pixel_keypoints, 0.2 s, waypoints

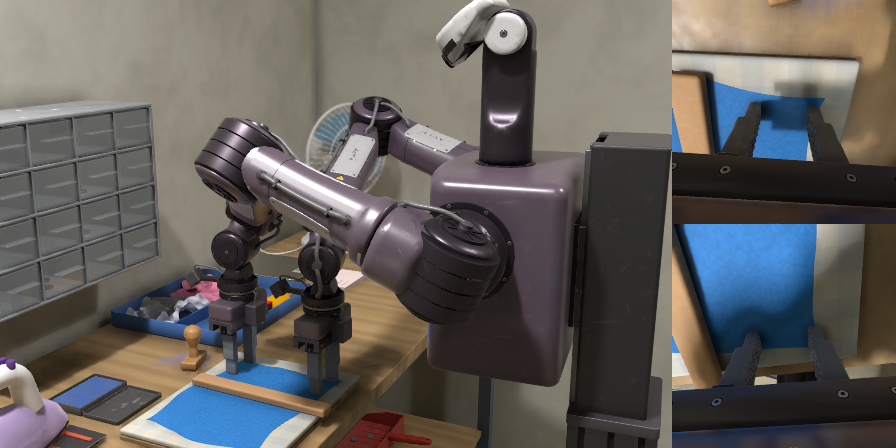R -20 256 1272, 1 97 24, 48 -21 85, 44. L -165 238 1349, 1 97 25, 47 -22 85, 42. Base. Camera 1405, -1 -97 -24

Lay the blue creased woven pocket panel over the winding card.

R486630501480742504495724498 L402607500414697497396714503 B500500500
